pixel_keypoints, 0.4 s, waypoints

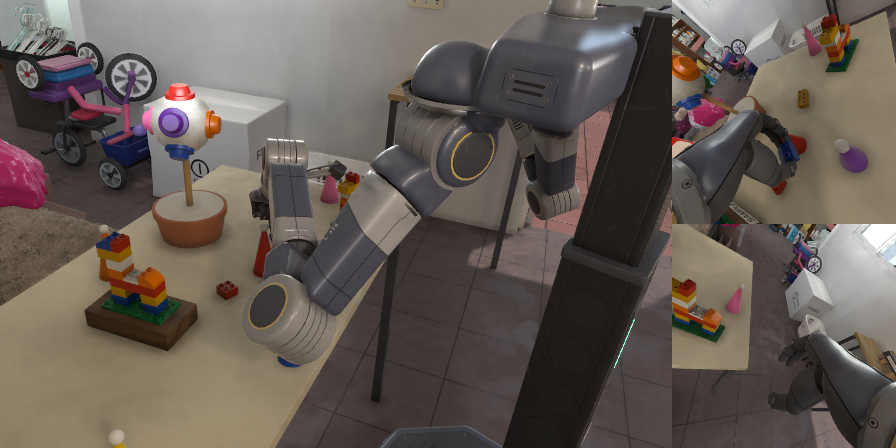R 283 -207 1360, -6 87 49, -65 -41 65, 50, tips 15 14 125, 24 79 125, 6 79 125, -10 40 66, -21 39 60. L -113 19 1063, -5 87 49, 28 48 -83, 26, tips 15 -25 124, 24 -67 125, 6 -66 125, -10 -42 56, -22 -42 51. Base. Camera 1422, 5 -87 -49

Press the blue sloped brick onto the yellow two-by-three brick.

R616310501620386499597371502t500500500i500500500m500499500r500500499l500500500 L485371607487452610478444592t502479494i499509497m500511496r499501501l500500500
